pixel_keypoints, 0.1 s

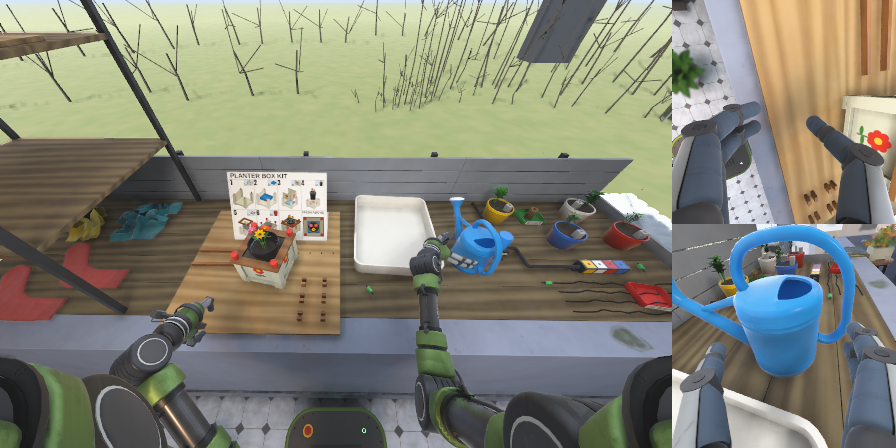R 466 93 848, 91 4 41, 28 69 -67, 126, tips 0 -76 146, 12 74 146, -12 74 147. L -389 285 662, -18 37 91, 30 -86 41, 50, tips 0 34 146, 12 -33 147, -12 -33 146. Base. Head 0 46. Camera 798, 0 -70 -72

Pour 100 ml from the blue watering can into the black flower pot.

R596539514608515507633558508t500500500i500500500m500500500 L351643500375622503361663497t500501500i500500500m500500500
